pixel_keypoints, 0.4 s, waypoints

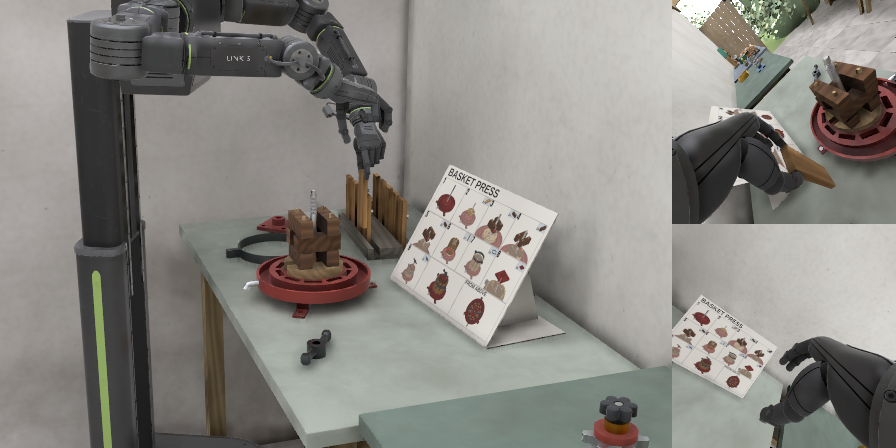R 53 -168 1820, 21 87 45, 92 -33 20, 59, tips 12 4 105, 20 75 105, 6 75 106, -9 34 55, -18 33 50. L 66 -120 2344, -1 95 31, -27 -30 91, 21, tips 13 -16 104, 13 -62 105, 5 -38 53, -8 -35 48, -18 -34 44. Base. Camera 847, 1 -95 -31

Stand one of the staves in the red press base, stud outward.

R514268500506372500548350500t500500500i500500500m500500500r500500499l500500500 L515369457512444455515449460t501488498i501511497m500500500r500500500l500500500
